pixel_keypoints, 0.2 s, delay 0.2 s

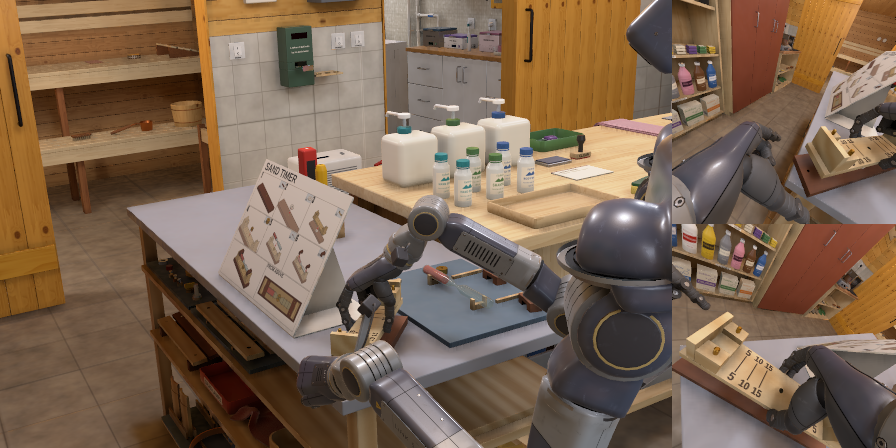R 61 185 1471, 5 95 30, -95 -5 32, 53, tips 15 13 125, 24 81 126, 7 81 126, -10 43 56, -22 42 51. L 1 258 1306, 28 37 88, 95 5 -32, 72, tips 15 12 123, 15 -106 124, 6 -43 74, -10 -40 66, -21 -39 60. Base. Camera 1494, -5 -95 -31

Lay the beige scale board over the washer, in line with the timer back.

R529561501546653502517648499t501521497i499490499m500489498r500500500l501499501 L478709500t500500500i500501501m500500500r500500500l500500500 B500500500
